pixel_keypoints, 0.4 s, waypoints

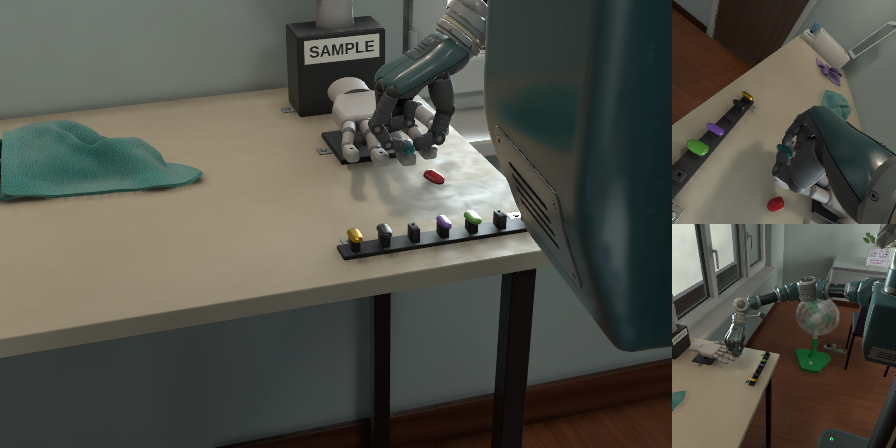R 81 -83 1180, -8 92 39, -94 6 -33, 3, tips 18 33 107, 18 57 108, 6 44 66, -10 42 59, -21 41 53. Base. Camera 534, -2 -89 -46

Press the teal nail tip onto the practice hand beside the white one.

R580238500576389499562390500t499501499i500496498m500500501r500499501l501500501 B500500500
